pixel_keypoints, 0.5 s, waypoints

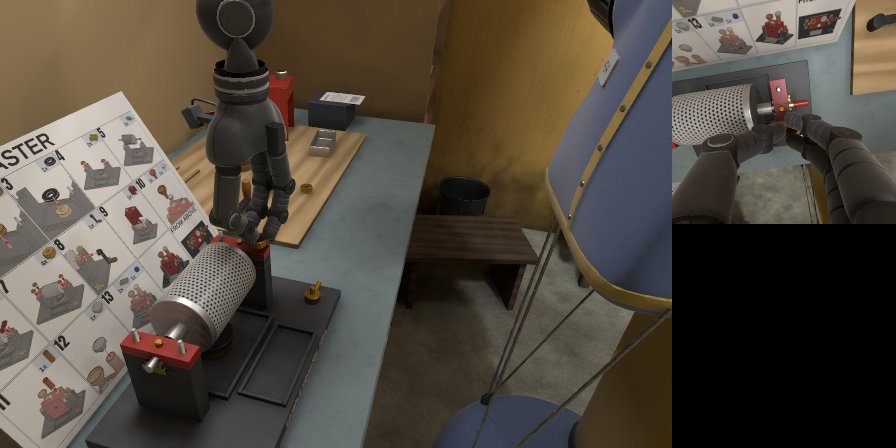R -108 6 613, -3 83 55, 47 -48 74, 0, tips 0 -9 173, 15 9 177, -15 14 177. Camera 1293, 3 -84 -55

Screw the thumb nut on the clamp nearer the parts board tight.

R411383501410508512425509490t500520488i500481489m500477489
